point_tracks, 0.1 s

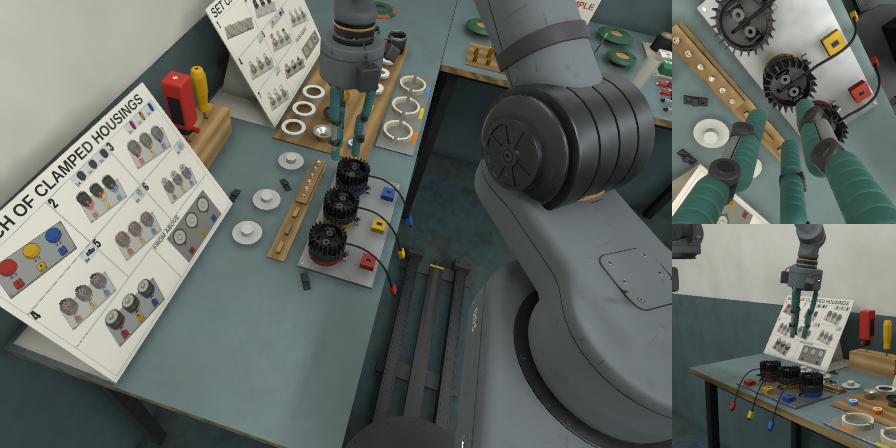R 14 -142 807, -6 72 69, 99 14 -5, 30. Base. Camera 1521, 10 -62 -78
0: (348.0, 85.2, 0.724)
1: (328.9, 144.5, 0.808)
2: (356.0, 148.1, 0.805)
base: (0.000, 0.000, 0.000)

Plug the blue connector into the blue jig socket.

0: (348.4, 85.6, 0.725)
1: (329.3, 144.8, 0.809)
2: (356.3, 148.3, 0.807)
